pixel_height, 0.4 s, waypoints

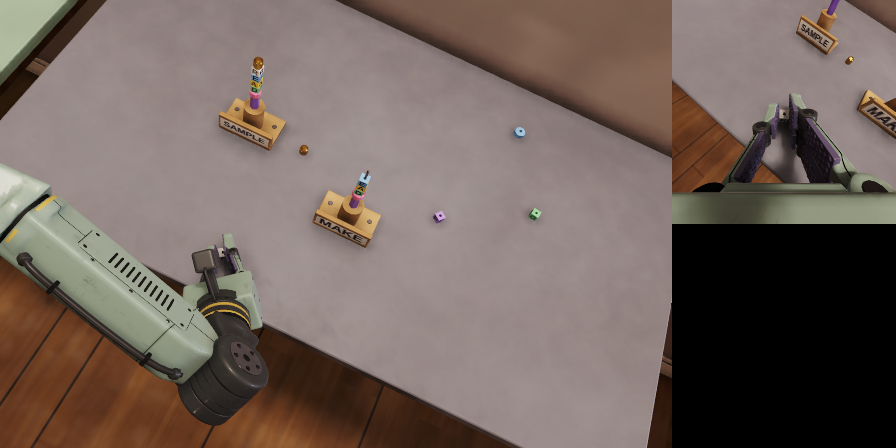R -21 785 308, -7 61 79, 95 -22 24, 13. Camera 818, 16 89 42, 98 -17 0

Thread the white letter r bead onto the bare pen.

R258223100500521500496
